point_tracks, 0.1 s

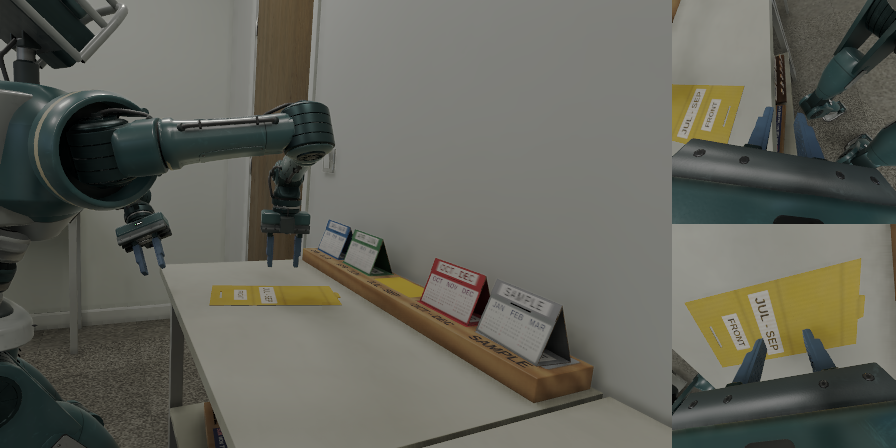R -126 90 1088, -8 98 16, 97 4 23, 50. L -414 95 1032, 40 79 -47, -91 38 -14, 30. Base. Camera 340, 7 -99 -15
0: (285.0, 211.0, 1.069)
1: (267.1, 260.4, 1.080)
2: (296.6, 261.0, 1.096)
10: (140.9, 223.1, 1.088)
11: (140.9, 269.3, 1.029)
12: (162.3, 260.6, 1.036)
base: (0.000, 0.000, 0.000)

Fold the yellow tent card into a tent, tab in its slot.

0: (285.0, 211.0, 1.070)
1: (267.1, 260.5, 1.081)
2: (296.5, 261.1, 1.097)
10: (141.0, 223.2, 1.089)
11: (141.1, 269.3, 1.029)
12: (162.4, 260.7, 1.037)
base: (-0.003, -0.005, -0.001)
